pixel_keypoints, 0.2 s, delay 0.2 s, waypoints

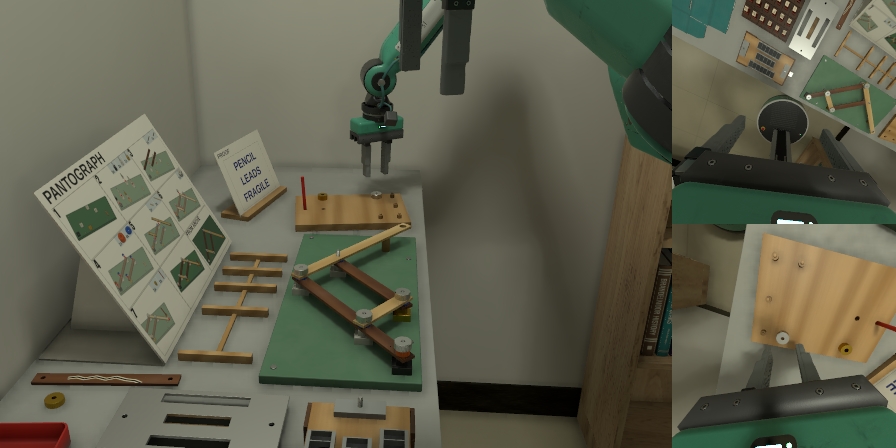R 90 -123 1529, 0 91 41, -91 18 -39, 34. L 91 -150 655, 1 92 40, -21 -39 90, 110. Base. Camera 1361, 0 -92 -40

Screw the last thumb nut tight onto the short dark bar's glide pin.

R541353505 L598104500571251500617287500 B500500500
